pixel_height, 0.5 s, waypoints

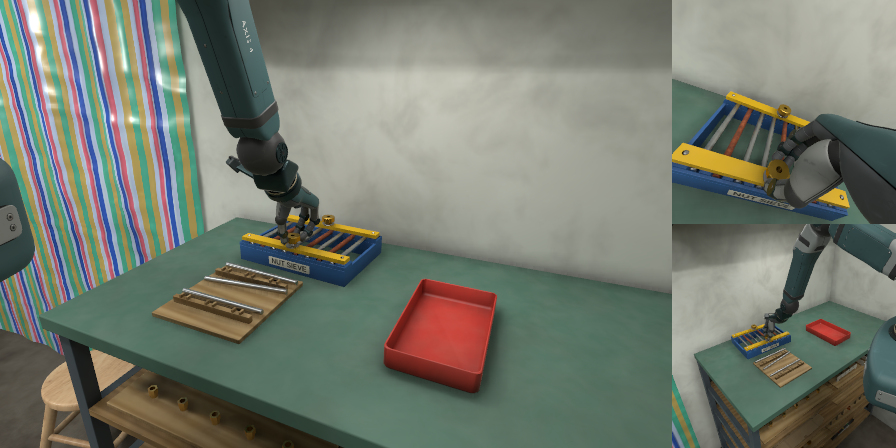R -86 317 766, -20 96 19, 71 1 71, 22, tips 16 28 124, 24 64 126, 7 66 125. Base. Camera 393, 0 36 93, 100 0 0

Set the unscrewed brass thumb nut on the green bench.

R291234076476430454485t500511497i498491497m499493498 B500500500
